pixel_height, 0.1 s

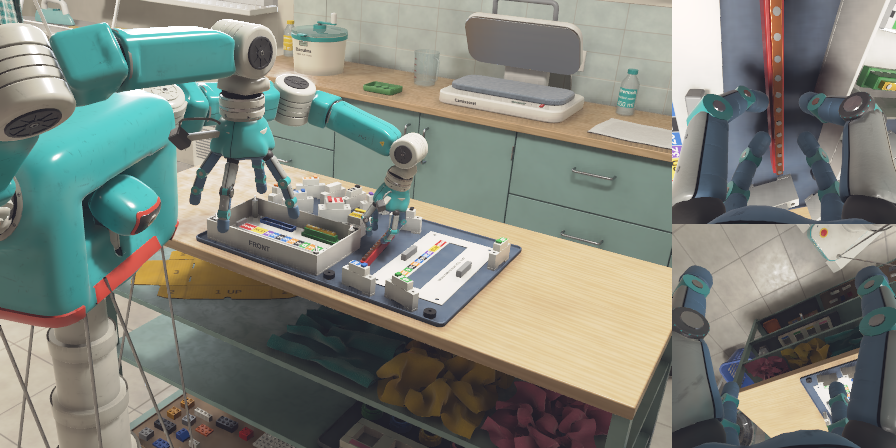R -115 389 936, 0 100 0, 25 0 97, 126, tips 0 -73 123, 72 0 123, 0 72 123, -72 0 123. L 126 697 1534, -24 97 9, -91 -18 -38, 37, tips 0 25 123, 25 0 123, 0 -26 123, -26 0 123. Base. Camera 756, 1 40 91, 100 -4 0

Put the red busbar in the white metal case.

R243203367 L378242032500500500500t500500500i500500500m500500500r500500500 B500500500
